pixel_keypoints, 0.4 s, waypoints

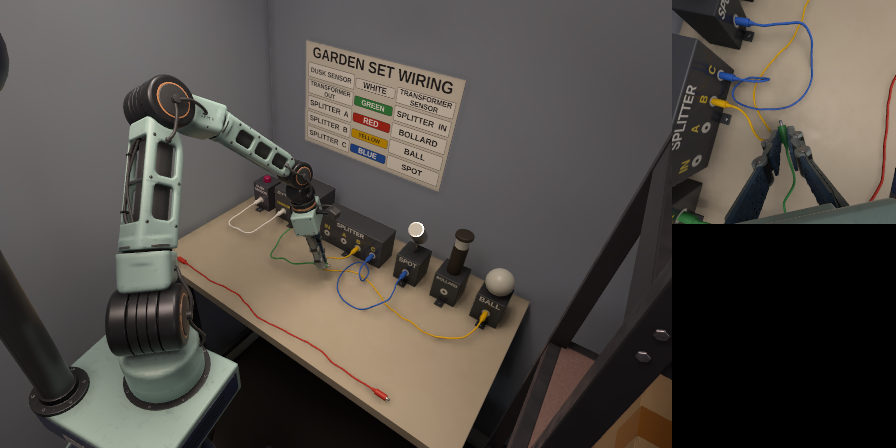R -43 101 1147, 20 80 57, -12 59 -80, 13. Base. Camera 857, 6 -79 -60

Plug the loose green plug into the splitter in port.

R469488529478531532479537542 B500500500
